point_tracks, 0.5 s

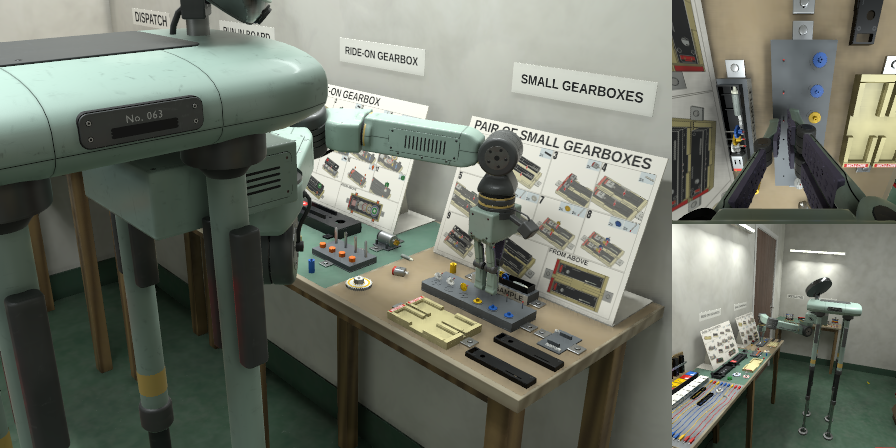R 284 105 1296, 1 93 37, -77 24 -59, 8. Base. Camera 628, -1 -93 -37
0: (493.8, 219.6, 1.252)
1: (493.5, 277.9, 1.305)
2: (483.9, 282.3, 1.288)
base: (0.000, 0.000, 0.000)

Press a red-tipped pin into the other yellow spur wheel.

0: (493.9, 219.8, 1.252)
1: (492.2, 278.6, 1.302)
2: (485.3, 281.8, 1.290)
